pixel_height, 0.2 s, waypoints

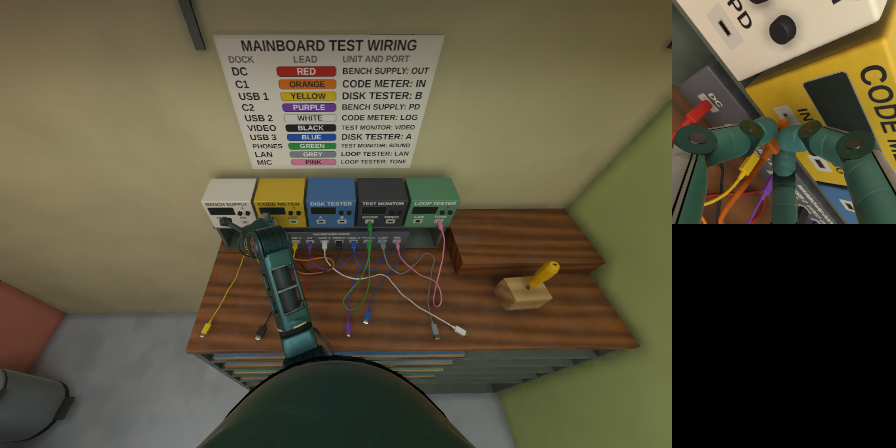R -191 601 496, 3 56 83, 88 -41 25, 4, tips 0 -15 151, 3 2 147, -12 7 152. Base. Head 0 50. Camera 763, 0 77 64, 100 0 0

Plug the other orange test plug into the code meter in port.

R270227161494499500496t500507497i501501501m509490494 B500500500 E499496
